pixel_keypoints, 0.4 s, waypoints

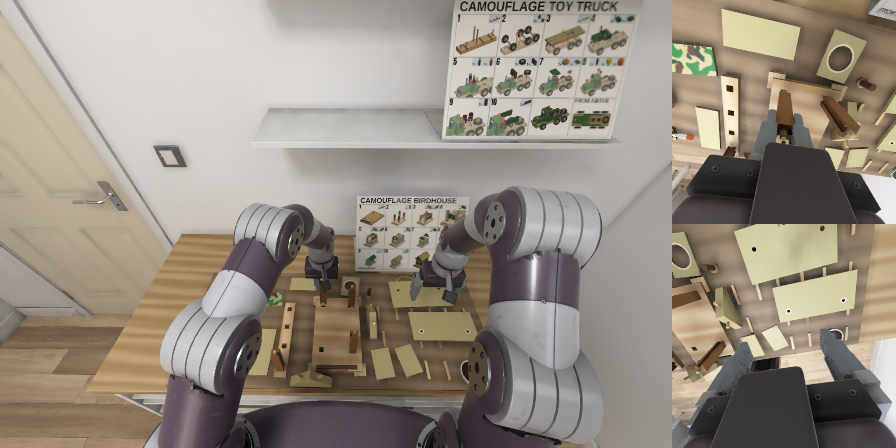R 266 196 724, 0 72 69, 100 1 -1, 94. L -42 196 830, -1 72 69, 100 1 0, 21. Base. Camera 861, 0 -73 -69

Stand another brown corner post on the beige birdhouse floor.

R607565500574603500615604500 L484557503488591503483591503 B500500500
